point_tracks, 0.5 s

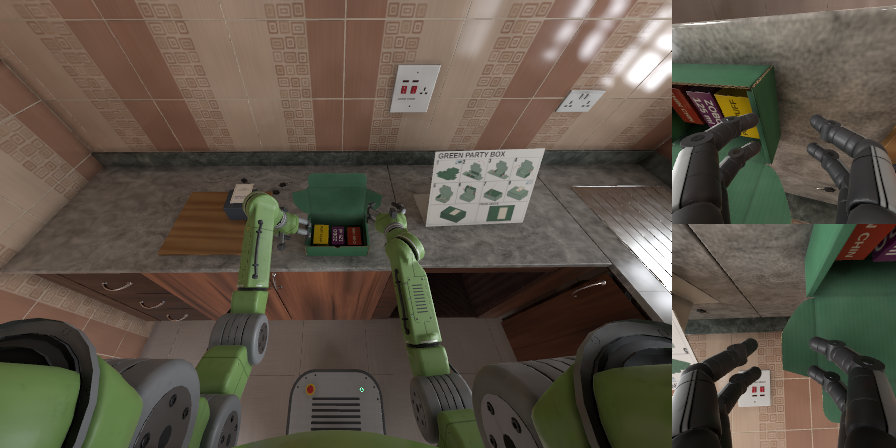R 165 -51 783, -2 -47 88, -100 1 -2, 56, tips 18 -36 146, 18 36 147, -18 36 146, -18 -35 146. L -143 32 826, 22 30 93, -97 7 21, 55, tips 18 36 147, 18 -35 145, -18 -35 146, -18 36 147. Base. Head 0 52. Camera 1634, 0 -62 -79
0: (390.4, 224.9, 0.677)
1: (392.9, 208.3, 0.784)
2: (371.3, 208.5, 0.782)
3: (0.018, -0.036, 0.146)
4: (0.018, 0.036, 0.147)
5: (-0.018, 0.036, 0.146)
6: (-0.018, -0.035, 0.146)
10: (281.9, 221.8, 0.714)
11: (286.8, 232.2, 0.834)
12: (306.0, 230.9, 0.818)
13: (0.018, 0.036, 0.147)
14: (0.018, -0.035, 0.145)
15: (-0.018, -0.035, 0.146)
16: (-0.018, 0.036, 0.147)
base: (0.000, 0.000, 0.000)
head: (0.002, 0.907)

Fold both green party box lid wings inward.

0: (386.2, 228.7, 0.689)
1: (389.6, 207.2, 0.786)
2: (368.1, 207.6, 0.784)
3: (0.018, -0.036, 0.147)
6: (-0.018, -0.036, 0.146)
10: (282.8, 223.4, 0.721)
11: (287.0, 233.8, 0.841)
12: (306.5, 232.7, 0.825)
14: (0.018, -0.037, 0.148)
15: (-0.018, -0.036, 0.146)
